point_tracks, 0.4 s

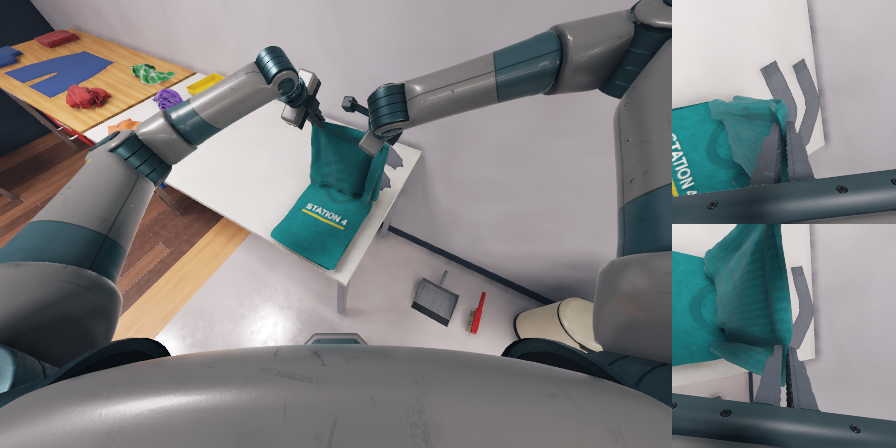R 121 -245 660, 10 -15 98, 56 -81 -18, 7. L -53 -328 717, 27 -5 96, 42 -89 -16, 8. Base. Head 0 57. Camera 1547, 0 -54 -84
0: (380.3, 129.6, 0.542)
1: (373.4, 144.0, 0.663)
2: (378.8, 136.0, 0.658)
10: (303.3, 103.1, 0.601)
11: (320.4, 116.4, 0.714)
12: (316.8, 124.8, 0.719)
base: (0.000, 0.000, 0.000)
head: (0.001, 1.000)

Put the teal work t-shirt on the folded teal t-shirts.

0: (372.9, 144.0, 0.541)
1: (367.4, 155.8, 0.661)
2: (372.7, 148.0, 0.657)
10: (296.5, 115.6, 0.599)
11: (314.6, 127.4, 0.713)
12: (311.3, 135.2, 0.717)
head: (-0.001, 0.999)
